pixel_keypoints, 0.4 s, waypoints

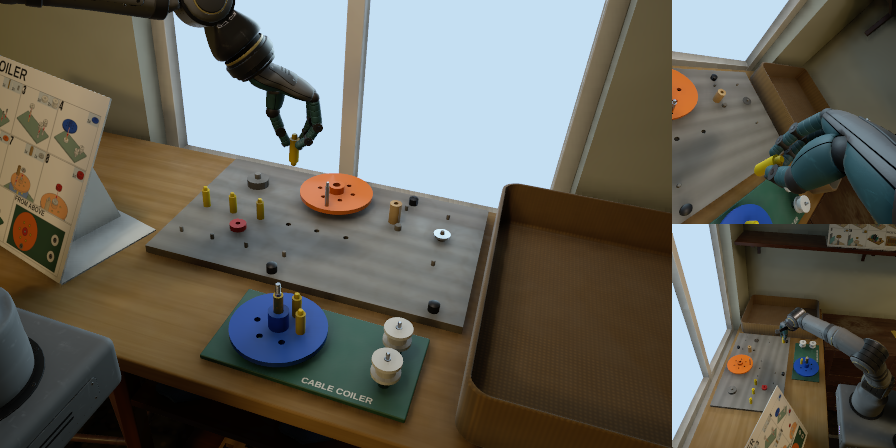R -59 -117 802, -4 82 57, 100 -1 9, 7, tips 13 30 104, 20 51 105, 5 48 105. Base. Camera 613, 4 -82 -56

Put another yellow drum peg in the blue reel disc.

R452390407444514418459517411t501506498i499497499m500498499
